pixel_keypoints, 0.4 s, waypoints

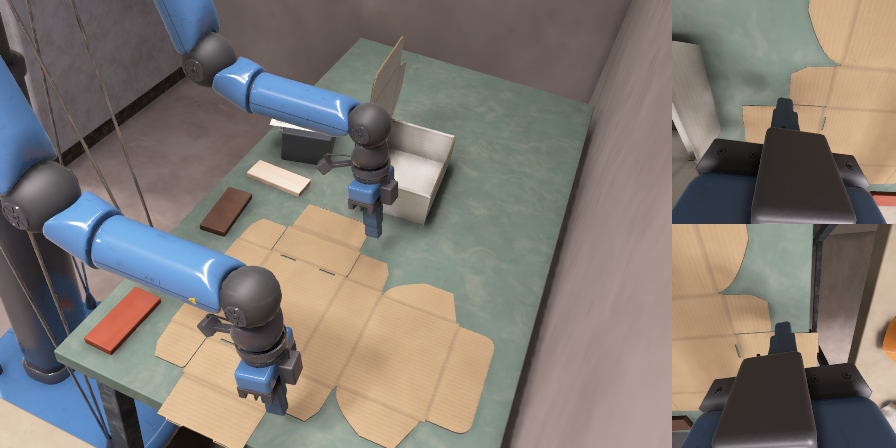R -86 261 932, 8 77 63, -29 63 -72, 0. L 71 11 1220, 7 79 61, -49 56 -67, 0. Base. Camera 888, 9 -73 -67

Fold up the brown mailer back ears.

R436707518447773519441793516 L544446520541526521546517521 B500500500
